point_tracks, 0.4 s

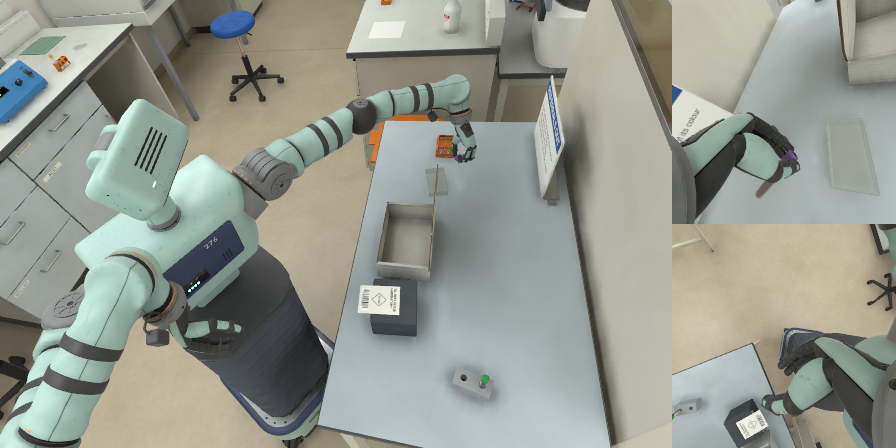R -173 187 649, 86 24 45, -49 63 60, 39, tips 12 13 104, 18 65 105, 3 65 105. L 373 -205 1200, -7 52 85, -63 -68 37, 11, tips 12 -28 104, 17 -51 105, 3 -52 105. Base. Camera 1762, -16 -61 -78
0: (152.5, 327.8, 0.596)
1: (236.2, 327.9, 0.631)
2: (224.5, 344.4, 0.667)
3: (0.012, 0.013, 0.104)
4: (0.018, 0.065, 0.105)
5: (0.003, 0.065, 0.105)
10: (471.3, 127.4, 1.097)
11: (453.3, 152.9, 1.205)
12: (460.8, 159.1, 1.194)
13: (0.012, -0.028, 0.104)
14: (0.017, -0.051, 0.105)
15: (0.003, -0.052, 0.105)
base: (0.000, 0.000, 0.000)

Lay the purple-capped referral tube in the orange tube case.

0: (152.3, 327.8, 0.595)
1: (236.2, 327.8, 0.630)
2: (224.5, 344.3, 0.666)
4: (0.018, 0.066, 0.105)
5: (0.003, 0.066, 0.105)
10: (460.0, 120.3, 1.148)
11: (446.9, 148.6, 1.250)
12: (452.7, 151.2, 1.244)
13: (0.014, -0.042, 0.100)
14: (0.017, -0.042, 0.102)
15: (0.004, -0.047, 0.103)
